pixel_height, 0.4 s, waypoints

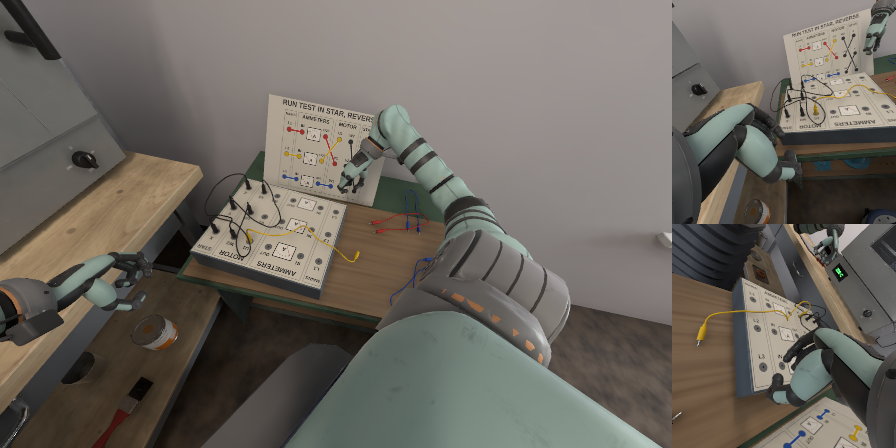R 93 448 472, 1 100 -2, -85 0 -52, 11, tips 14 23 91, 14 56 92, 6 36 62. L -261 382 143, 46 88 11, 24 0 -97, 11, tips 14 -22 90, 14 -57 92, 6 -36 62. Base. Head -46 46. Camera 607, 9 79 61, 99 -11 0

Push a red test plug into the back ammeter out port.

R376200150523460521501t500500500i500500500m500501500 L149285225500500500501t500500500i500500500m500500500 B500500500 E500500
